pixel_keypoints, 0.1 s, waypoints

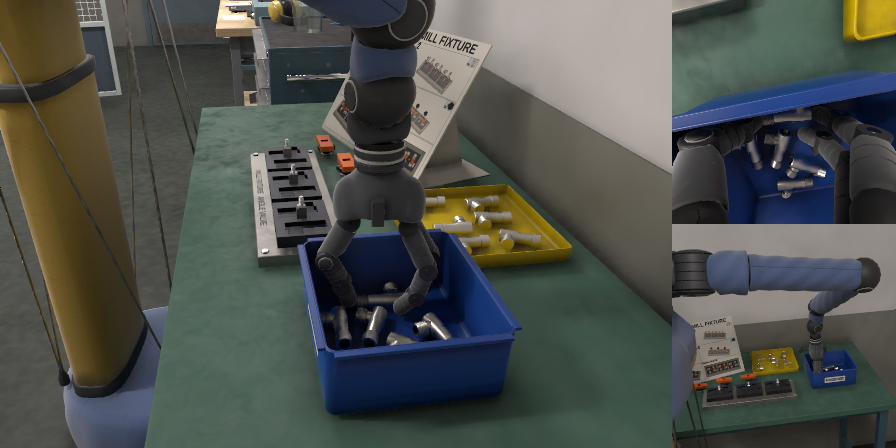R 55 92 730, 2 90 43, 100 2 -9, 55, tips 0 -39 177, 15 45 178, -15 30 177. Base. Camera 456, 0 -88 -47

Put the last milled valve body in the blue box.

R541473496510597497573599496t500495500i500505500m500508501 B500500500
